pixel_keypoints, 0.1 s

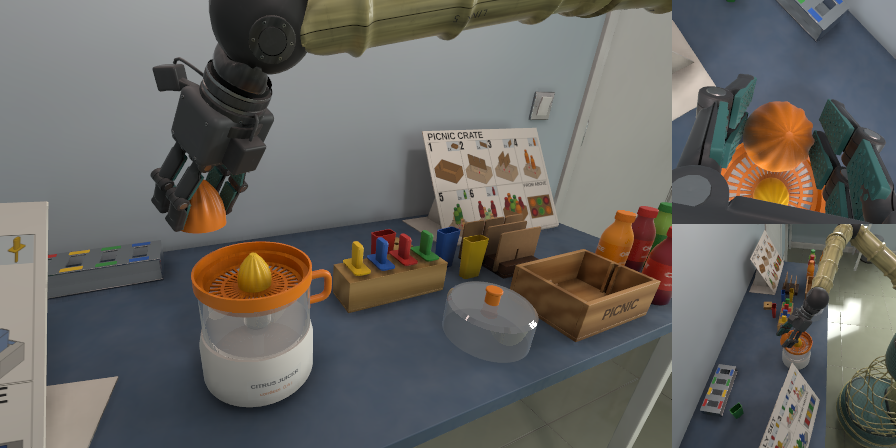R -174 -30 435, -49 62 61, 57 -30 76, 57. Base. Camera 382, 3 -92 -38

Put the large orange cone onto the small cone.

R420335457361468471406448458
